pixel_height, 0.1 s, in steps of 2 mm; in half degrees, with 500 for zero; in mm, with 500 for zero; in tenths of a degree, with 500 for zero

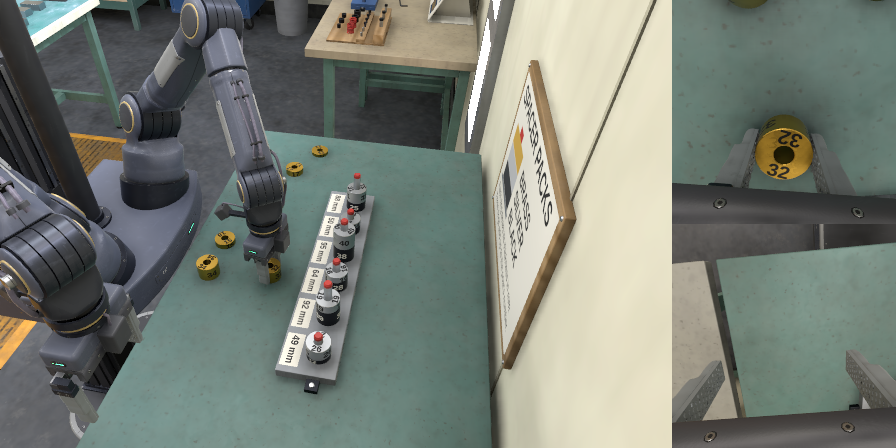R -295 604 368, 0 100 0, 19 0 98, 110. L -134 796 732, 0 100 0, 34 0 94, 45. Base. Camera 1666, 0 67 74, 100 -1 0

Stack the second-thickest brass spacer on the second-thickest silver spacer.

R111371531 L271258449500499500480
